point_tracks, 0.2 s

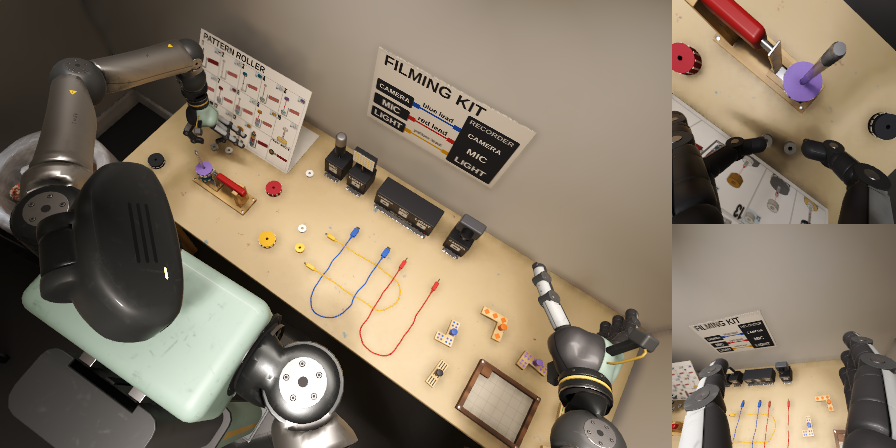R 378 116 641, 38 -60 70, 84 54 2, 126, tips 0 -75 145, 23 74 147, 0 74 147, -23 74 147. L -394 -255 1296, -2 60 80, -100 -1 -2, 35, tips 0 27 129, 23 -103 129, 0 -25 130, -23 -103 129. Base. Camera 1217, 4 -39 -92
0: (582.2, 362.8, 0.556)
1: (539.7, 272.1, 0.639)
2: (617.6, 323.1, 0.642)
3: (0.000, -0.075, 0.145)
4: (0.023, 0.074, 0.147)
5: (0.000, 0.074, 0.147)
6: (-0.023, 0.074, 0.147)
10: (200.2, 110.6, 1.200)
11: (200.5, 141.8, 1.295)
12: (218.1, 142.0, 1.297)
13: (0.000, 0.027, 0.129)
14: (0.023, -0.103, 0.129)
15: (0.000, -0.025, 0.130)
16: (-0.023, -0.103, 0.129)
base: (0.000, 0.000, 0.000)

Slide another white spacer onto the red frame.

0: (582.3, 362.6, 0.557)
1: (539.8, 271.9, 0.639)
2: (617.7, 322.8, 0.642)
10: (207.6, 114.9, 1.222)
11: (206.6, 141.6, 1.325)
12: (222.8, 145.3, 1.321)
16: (-0.023, -0.103, 0.128)
